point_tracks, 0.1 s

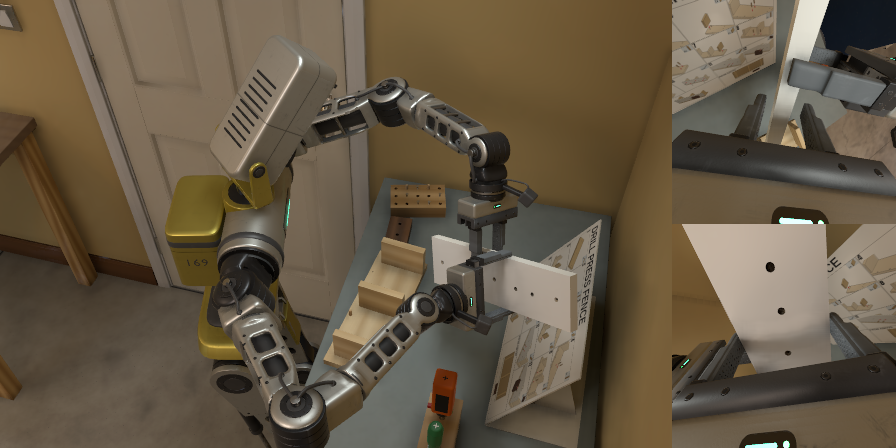R 315 110 1353, 84 -22 50, 9 96 26, 102. L 289 62 1386, 5 94 32, -84 22 -50, 44. Base. Camera 1445, -5 -69 -73
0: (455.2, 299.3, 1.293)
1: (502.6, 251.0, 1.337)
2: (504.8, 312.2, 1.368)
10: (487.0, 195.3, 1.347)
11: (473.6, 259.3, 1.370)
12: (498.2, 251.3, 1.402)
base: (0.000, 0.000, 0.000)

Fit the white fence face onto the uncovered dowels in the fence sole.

0: (454.9, 299.0, 1.292)
1: (502.5, 253.2, 1.337)
2: (504.6, 309.3, 1.367)
10: (486.5, 210.9, 1.358)
11: (473.5, 274.3, 1.380)
12: (498.0, 265.9, 1.412)
